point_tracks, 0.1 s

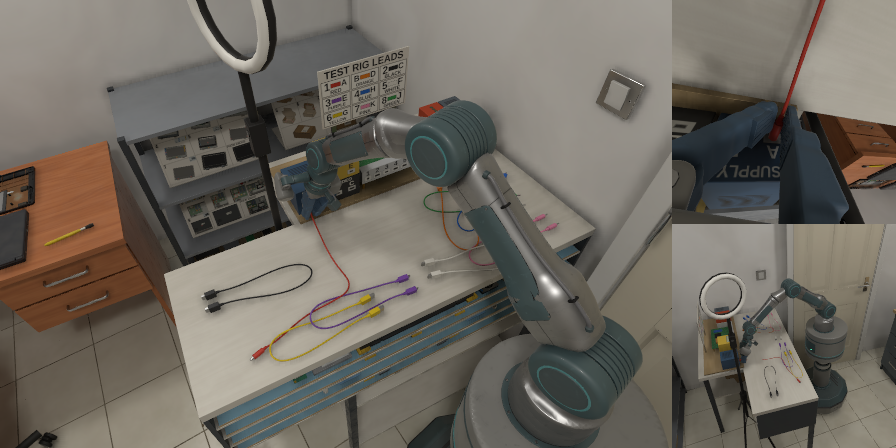R -78 -32 1175, -23 51 83, -89 23 -39, 10. Base. Camera 873, -6 -68 -73
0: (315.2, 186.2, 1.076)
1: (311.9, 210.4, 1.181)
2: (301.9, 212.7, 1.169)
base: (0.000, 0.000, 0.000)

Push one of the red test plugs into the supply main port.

0: (317.8, 185.4, 1.080)
1: (309.4, 210.2, 1.181)
2: (302.8, 211.4, 1.172)
